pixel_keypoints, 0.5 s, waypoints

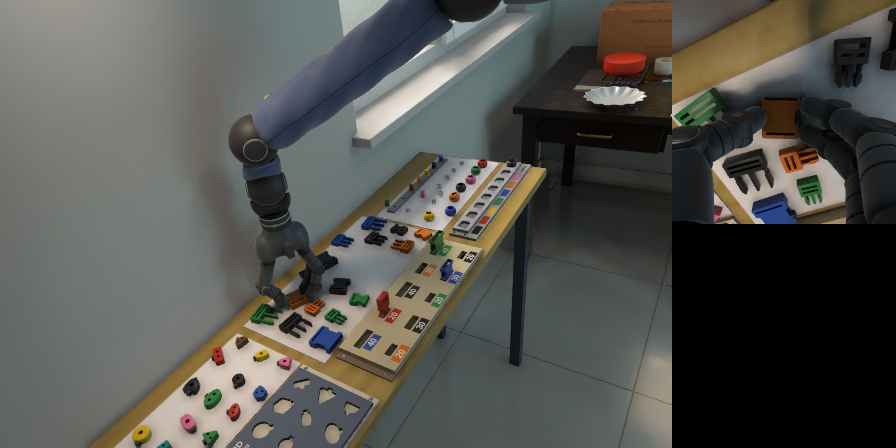R -88 148 1063, 16 83 53, 87 -37 32, 31, tips 0 -28 176, 15 25 178, -15 26 178. Base. Camera 691, -16 -84 -53

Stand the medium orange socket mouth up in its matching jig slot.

R447528497451601500466592495t500504499i500499499m500497499 B500500500
